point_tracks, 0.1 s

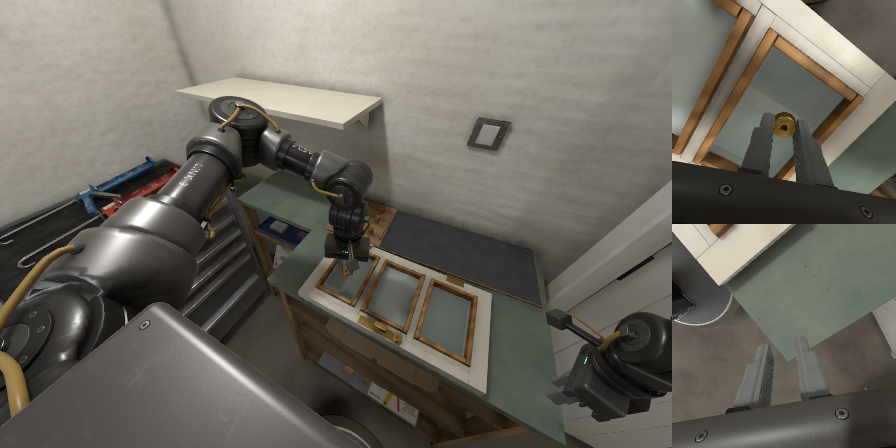R 415 310 417, 0 73 68, 79 -42 45, 22. L 29 131 641, 0 73 68, -99 -9 10, 19. Base. Head 29 43. Camera 622, 0 -73 -68
0: (612.5, 371.3, 0.335)
1: (554.3, 398.0, 0.408)
2: (561.8, 381.0, 0.426)
10: (346.6, 240.1, 0.560)
11: (338.3, 267.9, 0.643)
12: (352.0, 269.5, 0.639)
base: (0.000, 0.000, 0.000)
head: (0.500, 0.750)

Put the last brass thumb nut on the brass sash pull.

0: (612.6, 371.5, 0.335)
1: (554.2, 398.1, 0.408)
2: (561.8, 381.1, 0.426)
10: (350.2, 247.4, 0.542)
11: (344.9, 276.7, 0.622)
12: (351.7, 275.0, 0.626)
base: (0.000, 0.000, 0.001)
